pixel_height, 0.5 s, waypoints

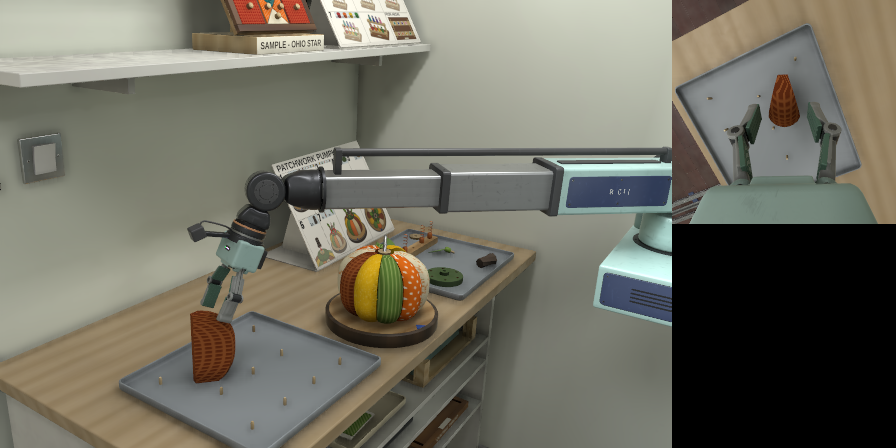R -201 519 1065, -36 90 -25, -56 0 83, 60. Base. Camera 661, 1 32 95, 100 -2 0

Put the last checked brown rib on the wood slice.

R194300166530501457500 B500500500
